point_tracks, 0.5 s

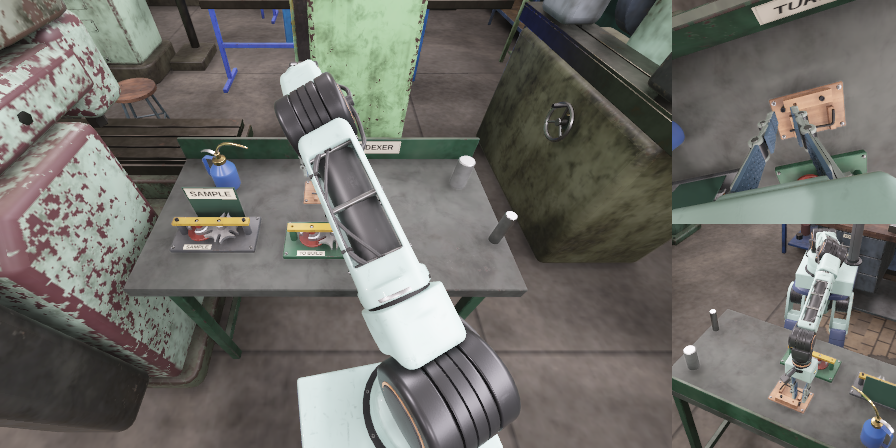R -74 -169 907, 0 62 78, 100 0 0, 25. Base. Camera 678, 0 -62 -78
0: (308.4, 134.9, 0.813)
1: (303.7, 168.2, 0.907)
2: (318.4, 168.2, 0.907)
base: (0.000, 0.000, 0.000)

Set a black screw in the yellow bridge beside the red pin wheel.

0: (309.0, 140.2, 0.827)
1: (304.2, 172.3, 0.921)
2: (318.7, 172.3, 0.921)
